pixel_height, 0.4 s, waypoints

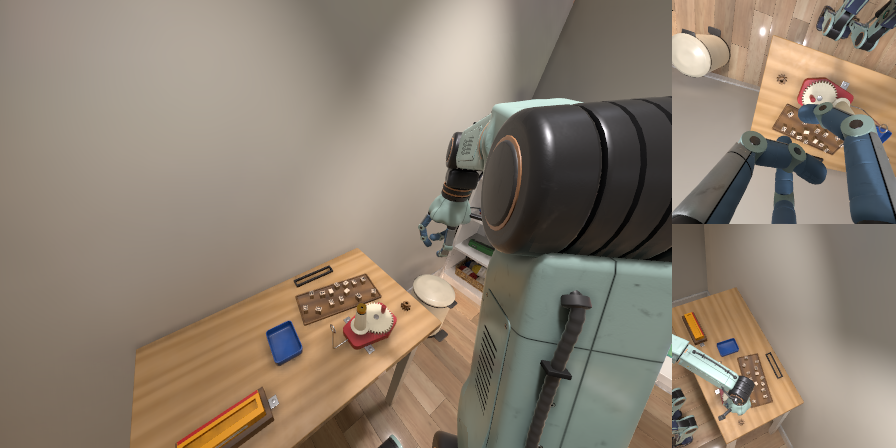R 275 392 460, 1 100 -1, -93 1 -36, 36, tips 0 28 102, 21 12 146, -21 12 146. Base. Camera 707, 0 57 82, 100 0 0

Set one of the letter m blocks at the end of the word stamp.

R386248254501536501499t500500500i500500500m500500500
